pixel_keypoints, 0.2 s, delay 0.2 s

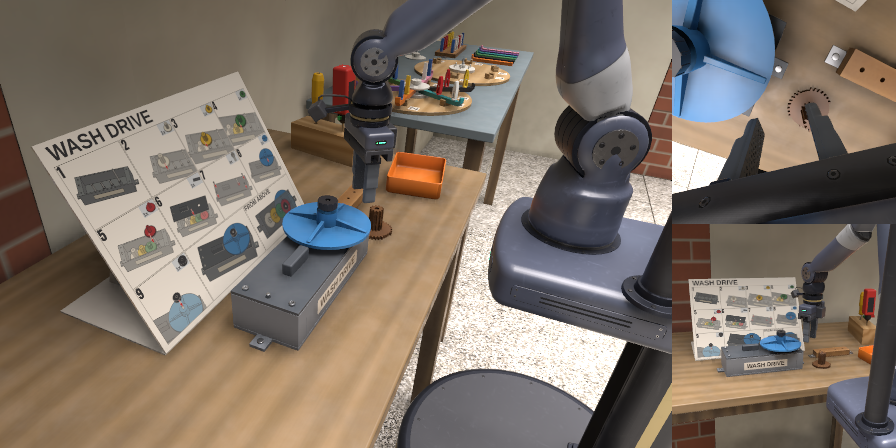R 48 -62 858, -4 86 51, -29 -50 82, 44. Base. Camera 493, 4 -86 -51

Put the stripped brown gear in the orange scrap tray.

R542363546551465555523448531 B500500500
